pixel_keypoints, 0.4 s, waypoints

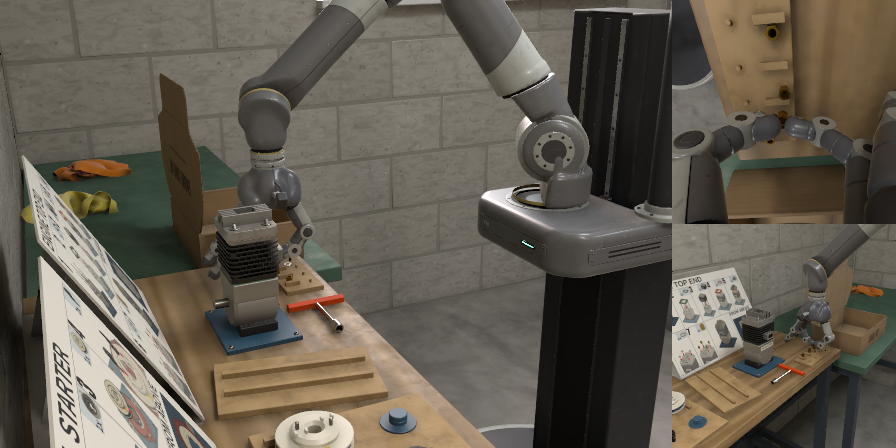R -115 63 1316, 2 94 33, -96 11 -24, 3, tips 0 -15 158, 30 109 170, 0 11 160, -30 114 166. Base. Camera 1364, -2 -94 -33

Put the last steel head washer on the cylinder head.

R432436494441531493432532494t500505498i500501499m500494497r500496503
